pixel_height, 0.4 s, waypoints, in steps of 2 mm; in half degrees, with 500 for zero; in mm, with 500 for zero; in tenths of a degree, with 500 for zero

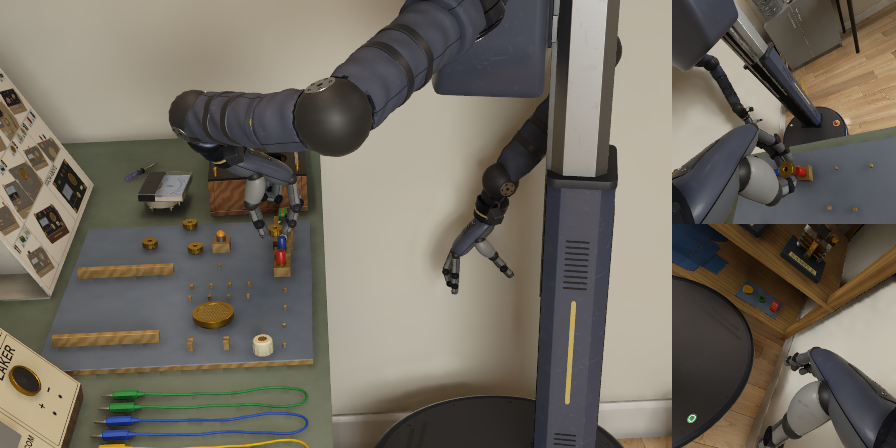R 259 1125 2025, 33 94 -4, -93 33 12, 96, tips 15 -12 123, 21 106 124, 4 106 125, -13 107 122, -28 104 102. L -122 746 1531, 0 100 -1, -90 -1 -44, 17, tips 15 -32 124, 24 -63 125, 7 -64 125, -10 -41 58, -21 -39 53. Base. Camera 1658, -2 44 90, 100 4 0

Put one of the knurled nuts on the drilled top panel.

R480279266t500500500i500500500r500500500 L278207461501466499485t501485495i499506498m499509497r500499498l500499499 B500500500
